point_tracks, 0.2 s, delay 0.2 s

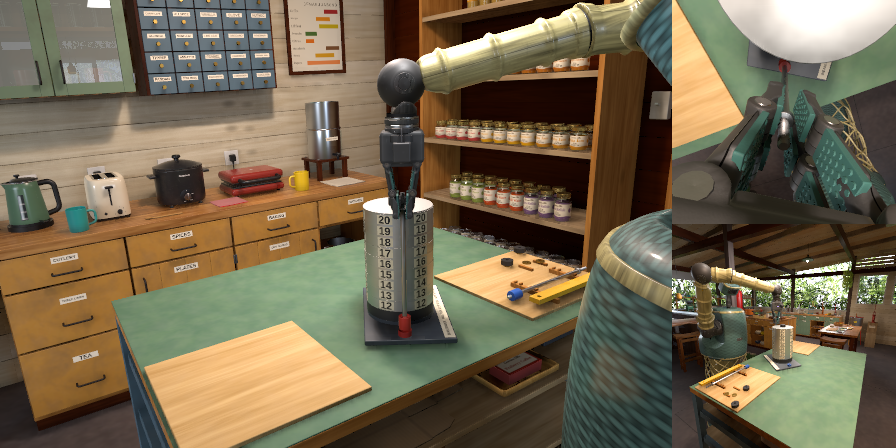R 129 -33 962, 5 96 27, 99 -1 -14, 12. Camera 529, -6 -96 -27
0: (400.9, 144.0, 0.930)
1: (393.4, 206.3, 0.964)
2: (410.0, 206.1, 0.960)

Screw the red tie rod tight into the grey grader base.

0: (401.1, 144.1, 0.929)
1: (393.7, 204.6, 0.979)
2: (410.4, 208.1, 0.945)
